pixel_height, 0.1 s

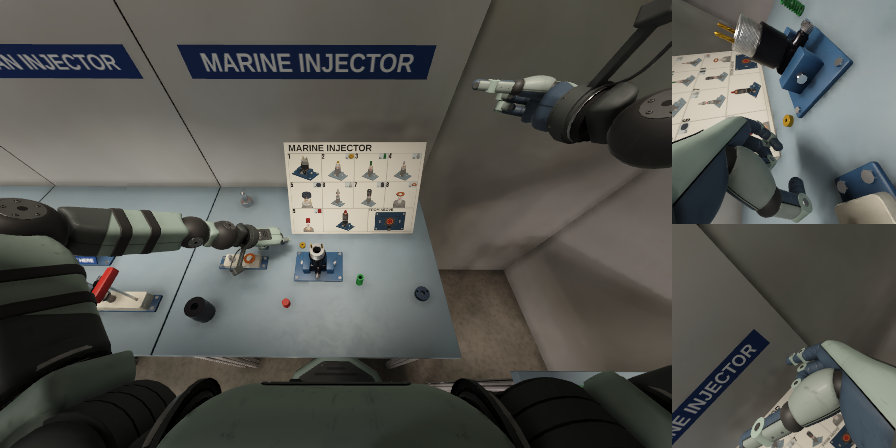R 230 165 375, -76 13 63, 63 34 70, 61, tips 13 -11 103, 13 89 104, 5 37 62, -9 34 56. L -195 641 370, -9 96 28, -94 0 -34, 23, tips 13 -15 91, 13 -64 91, 5 -37 63, -8 -34 56. Base. Head 0 54. Camera 677, 0 82 58, 100 0 0

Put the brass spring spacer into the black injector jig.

R486086512500500500499t500500500i500500500m500500500r500500500 L274245037500500500501t500500500i500499500m500500500r500500500 B500500500
